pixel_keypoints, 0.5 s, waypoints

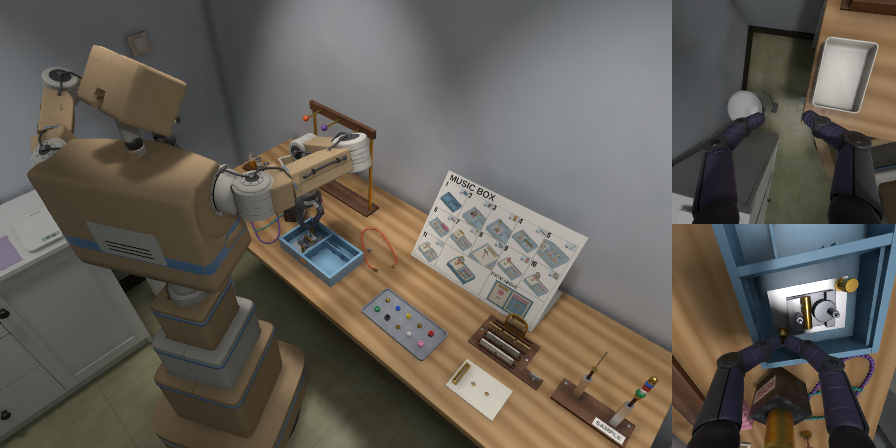R -86 4 1488, 4 73 68, -86 37 -36, 2, tips 0 -11 146, 0 8 146. L -597 -261 1647, 12 47 87, 84 43 -34, 44, tips 0 30 146, 0 -30 146. Base. Camera 1069, -4 -73 -69

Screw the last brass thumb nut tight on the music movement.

R471462503478504495470499511t500501500i500508504 L327364500347399501337392499t500500500i500500500 B500500500
